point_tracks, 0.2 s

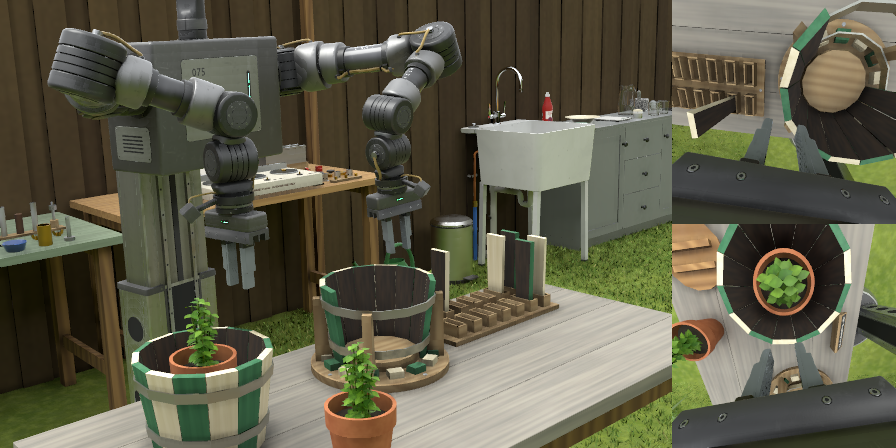R -165 96 1474, 5 97 22, -75 -10 65, 30. L 135 46 1843, 12 96 26, -85 23 -47, 31. Base. Camera 684, -4 -97 -22
0: (233.9, 210.6, 1.448)
1: (249.3, 280.6, 1.458)
2: (229.7, 276.5, 1.490)
10: (391.6, 190.4, 1.812)
11: (387.8, 247.2, 1.831)
12: (407.0, 241.3, 1.855)
base: (0.000, 0.000, 0.000)

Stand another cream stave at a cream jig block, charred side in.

0: (234.3, 210.4, 1.448)
1: (249.6, 280.4, 1.458)
2: (230.0, 276.2, 1.490)
10: (414.4, 185.1, 1.861)
11: (409.8, 240.5, 1.878)
12: (427.9, 235.2, 1.904)
